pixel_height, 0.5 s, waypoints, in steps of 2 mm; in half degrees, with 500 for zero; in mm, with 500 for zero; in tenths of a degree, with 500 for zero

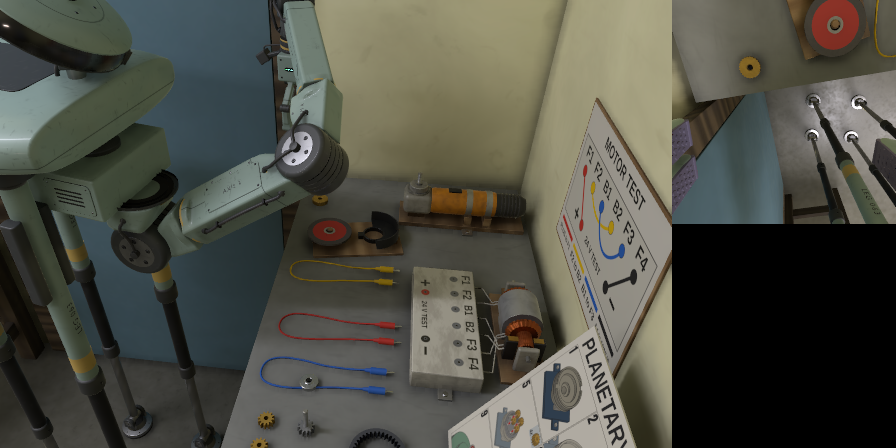R -76 524 1095, 0 100 0, -29 0 -96, 120. Base. Camera 1633, 0 60 80, 100 -1 0

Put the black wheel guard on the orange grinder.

R356181495500449500501 B500500500
